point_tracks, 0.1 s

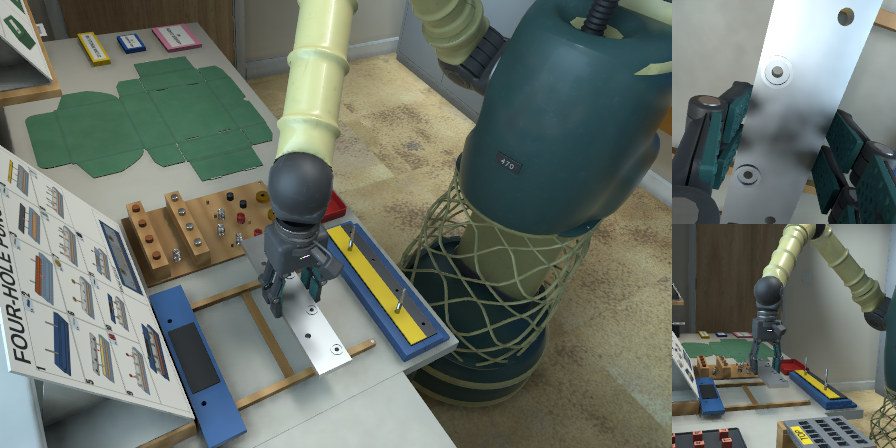R -72 111 825, -11 71 70, -86 29 -42, 56. Base. Camera 756, 11 -70 -70
0: (295.0, 241.2, 0.741)
1: (311.4, 283.9, 0.841)
2: (269.5, 299.9, 0.809)
base: (0.000, 0.000, 0.000)

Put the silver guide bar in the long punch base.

0: (324.1, 223.9, 0.749)
1: (333.8, 269.1, 0.846)
2: (300.5, 281.9, 0.820)
